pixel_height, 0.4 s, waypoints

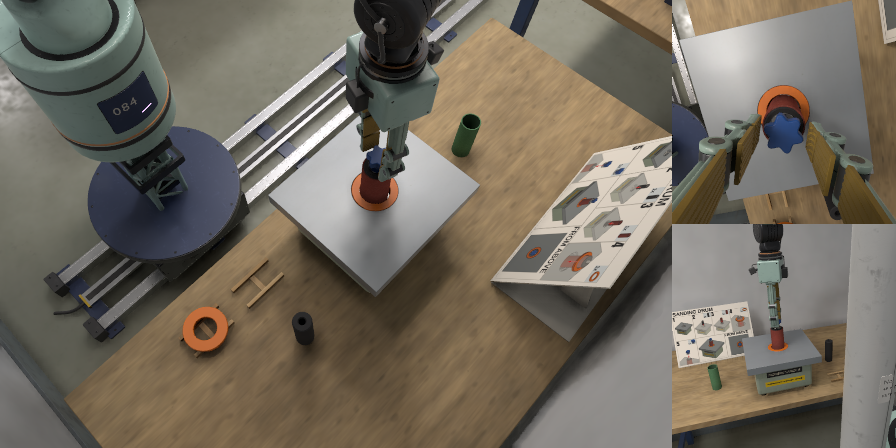R 76 811 504, 0 100 0, 44 0 -90, 55. Camera 1113, 0 91 42, 100 0 0

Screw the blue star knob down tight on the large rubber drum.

R378152303500465500475
